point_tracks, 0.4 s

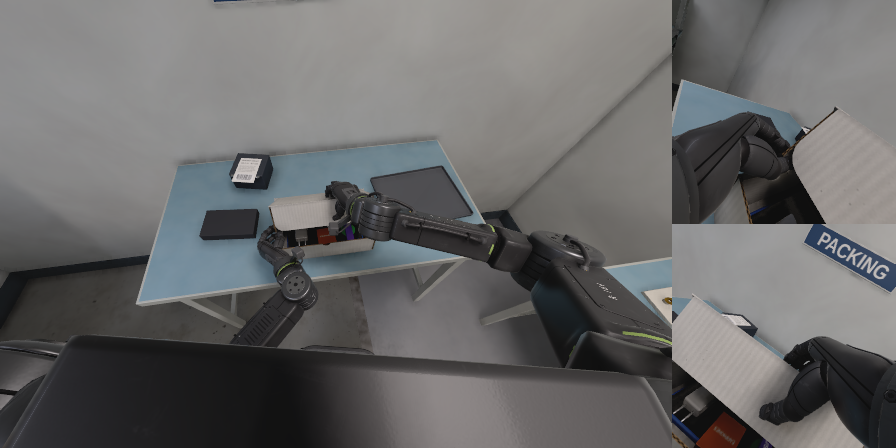R -9 -50 620, -30 28 91, -26 -94 20, 51, tips 14 5 105, 18 69 105, 3 69 105, -10 68 102, -23 69 92. L -162 14 646, 7 -68 73, 100 6 -4, 0, tips 13 -35 104, 18 -45 105, 5 -45 105, -9 -38 101, -23 -42 92. Base. Head 4 58. Camera 680, 0 -53 -85
0: (347.5, 184.5, 0.511)
1: (335.0, 216.8, 0.613)
2: (328.0, 191.6, 0.628)
3: (0.014, 0.005, 0.105)
4: (0.018, 0.069, 0.105)
5: (0.003, 0.069, 0.105)
6: (-0.010, 0.068, 0.102)
7: (-0.023, 0.069, 0.092)
10: (262.8, 263.4, 0.558)
11: (279.3, 228.3, 0.645)
12: (272.1, 227.8, 0.646)
13: (0.013, -0.035, 0.104)
14: (0.018, -0.045, 0.105)
15: (0.005, -0.045, 0.105)
16: (-0.009, -0.038, 0.101)
17: (-0.023, -0.042, 0.092)
base: (0.000, 0.000, 0.000)
head: (0.064, 1.009)

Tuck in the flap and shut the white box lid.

0: (347.8, 184.9, 0.517)
1: (334.4, 213.3, 0.621)
2: (329.3, 194.9, 0.632)
3: (0.013, 0.016, 0.104)
4: (0.018, 0.065, 0.105)
5: (0.003, 0.067, 0.105)
6: (-0.010, 0.066, 0.102)
7: (-0.023, 0.065, 0.092)
10: (263.0, 263.3, 0.557)
11: (279.6, 228.2, 0.645)
12: (272.4, 227.8, 0.646)
13: (0.013, -0.062, 0.090)
14: (0.016, -0.026, 0.095)
15: (0.004, -0.035, 0.100)
17: (-0.024, -0.042, 0.092)
